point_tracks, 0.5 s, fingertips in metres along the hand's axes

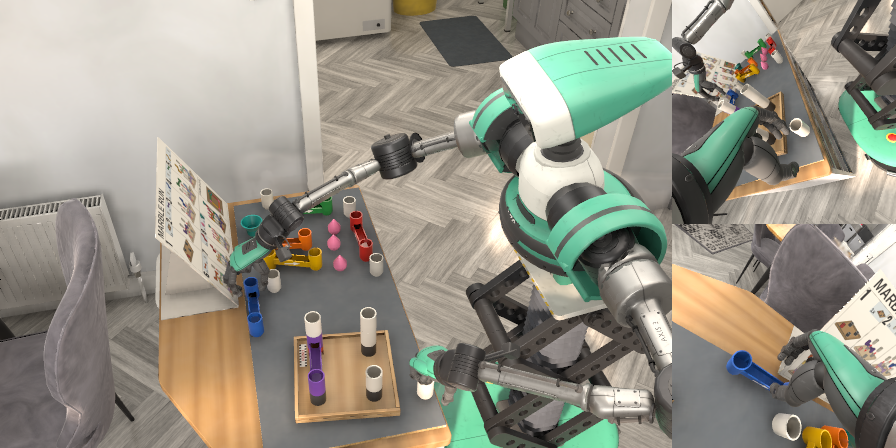R -203 150 1570, 4 76 65, -98 14 -11, 38, tips 15 20 124, 23 73 126, 6 73 125, -10 40 66, -22 39 60. L 200 320 1306, 3 76 64, 35 59 -72, 46, tips 15 -16 124, 24 -77 125, 6 -78 125, -10 -41 66, -22 -39 59. Base. Camera 1942, -4 -76 -64
0: (242.6, 249.3, 1.492)
1: (261.2, 284.9, 1.573)
2: (236.8, 288.6, 1.567)
3 thumb: (0.015, 0.020, 0.124)
4 index: (0.023, 0.073, 0.126)
5 middle: (0.006, 0.073, 0.125)
6 ring: (-0.010, 0.040, 0.066)
7 little: (-0.022, 0.039, 0.060)
10: (441.1, 346.6, 1.228)
11: (444.9, 399.2, 1.282)
12: (429.2, 373.2, 1.329)
13 thumb: (0.015, -0.016, 0.124)
14 index: (0.024, -0.077, 0.125)
15 middle: (0.006, -0.078, 0.125)
16 ring: (-0.010, -0.041, 0.066)
17 little: (-0.022, -0.039, 0.059)
base: (0.000, 0.000, 0.000)

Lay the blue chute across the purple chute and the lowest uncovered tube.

0: (245.4, 266.0, 1.525)
1: (263.3, 300.4, 1.605)
2: (239.6, 304.0, 1.598)
3 thumb: (0.015, 0.022, 0.124)
4 index: (0.023, 0.071, 0.126)
5 middle: (0.006, 0.071, 0.126)
7 little: (-0.021, 0.039, 0.059)
10: (441.1, 346.6, 1.228)
11: (444.9, 399.3, 1.282)
12: (429.2, 373.3, 1.329)
15 middle: (0.006, -0.077, 0.125)
17 little: (-0.021, -0.039, 0.059)
